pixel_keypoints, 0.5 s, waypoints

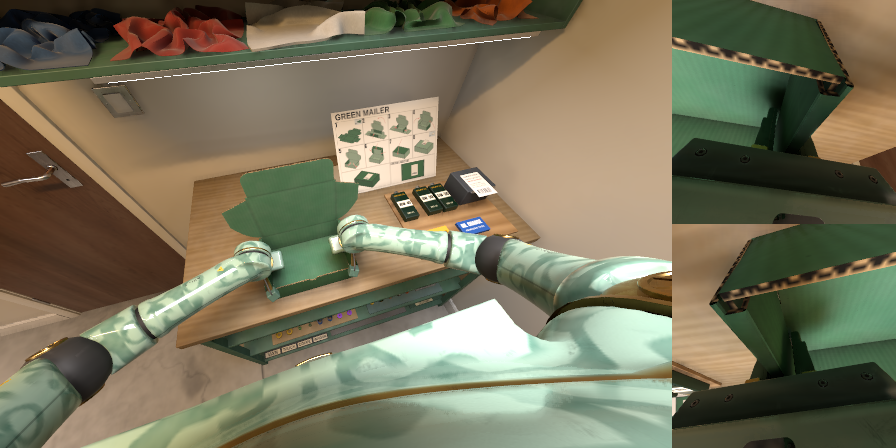R 30 69 729, -8 21 97, -95 27 -13, 21. L -210 129 684, -14 23 96, -96 21 -19, 21. Base. Camera 1514, 0 -60 -80

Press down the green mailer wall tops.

R514523502511528500505530504 L423560496428561502435559496 B500500500
